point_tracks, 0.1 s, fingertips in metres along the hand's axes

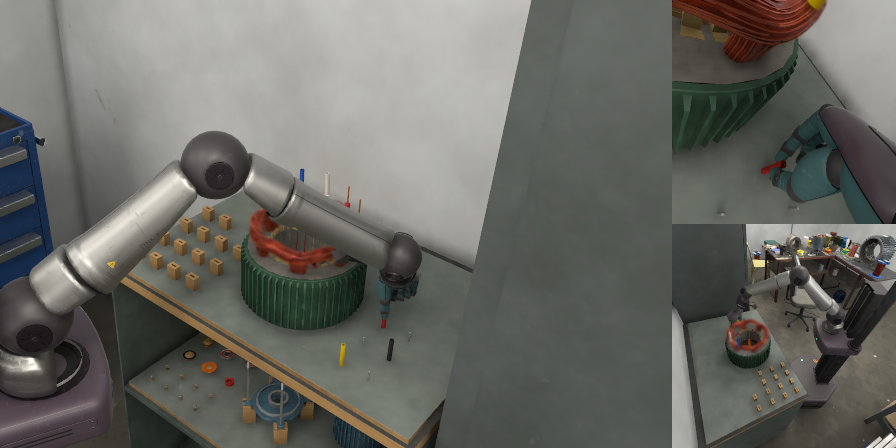R 97 167 1418, -8 84 54, 20 -52 83, 0, tips 15 36 124, 16 55 125, 6 43 72, -10 40 63, -22 39 57. Base. Camera 951, 7 -84 -54
0: (391.8, 258.3, 1.353)
1: (383.8, 311.4, 1.410)
2: (385.2, 305.1, 1.426)
3 thumb: (0.015, 0.036, 0.124)
4 index: (0.016, 0.055, 0.125)
5 middle: (0.006, 0.043, 0.072)
6 ring: (-0.010, 0.040, 0.063)
7 little: (-0.022, 0.039, 0.057)
base: (0.000, 0.000, 0.000)

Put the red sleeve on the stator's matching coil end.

0: (394.0, 243.2, 1.336)
1: (385.9, 297.6, 1.392)
2: (387.3, 291.3, 1.409)
3 thumb: (0.016, 0.042, 0.122)
4 index: (0.017, 0.051, 0.123)
5 middle: (0.006, 0.043, 0.069)
6 ring: (-0.010, 0.040, 0.061)
7 little: (-0.020, 0.040, 0.055)
